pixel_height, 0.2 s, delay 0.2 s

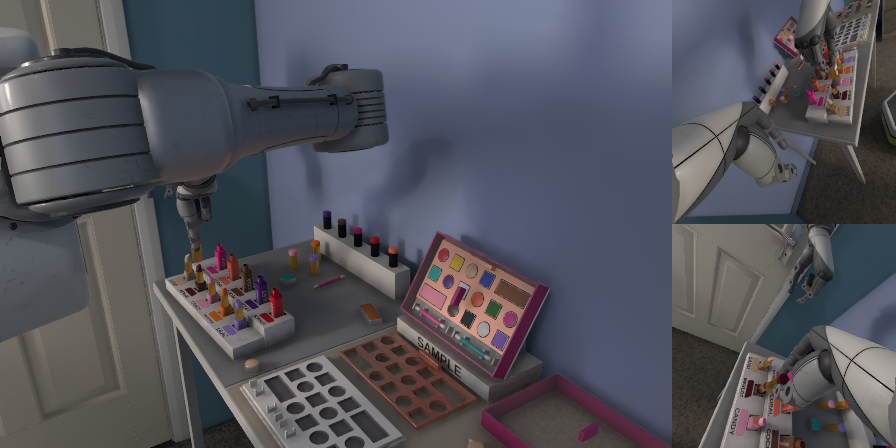R -287 478 1055, 0 100 -2, -29 2 96, 6, tips 16 35 134, 17 64 135, 7 49 68, -11 46 60. L -411 453 1265, 0 100 0, -98 0 20, 14, tips 15 -29 135, 17 -73 135, 7 -47 80, -11 -43 71. Camera 614, -1 39 92, 100 3 0

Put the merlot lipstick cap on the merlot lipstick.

R193239132502500500494t501516495i503485495m500500500r500500500 L158191161t500500500i499500499m500500500r500500500
